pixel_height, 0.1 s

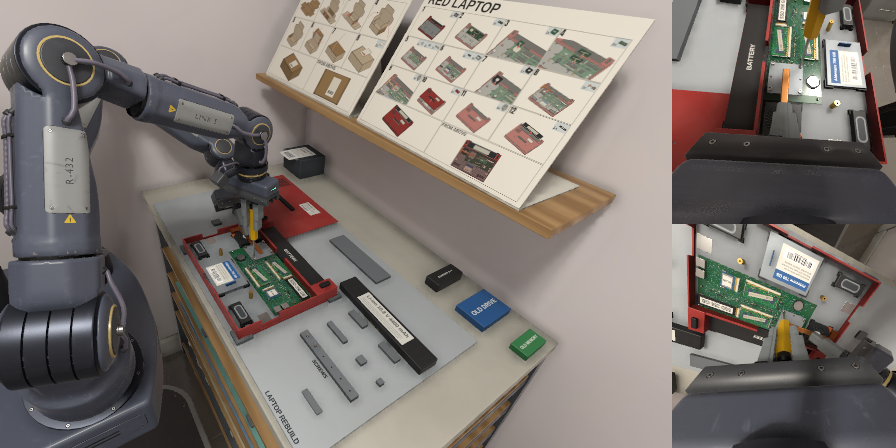R -144 482 701, 0 100 0, -89 -1 45, 16. L -176 571 789, 42 70 -58, -81 0 -59, 0. Base. Camera 620, 5 55 83, 100 -10 0

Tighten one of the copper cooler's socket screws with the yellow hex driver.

R251221139499501499484 L247231047500500500500 B500500500
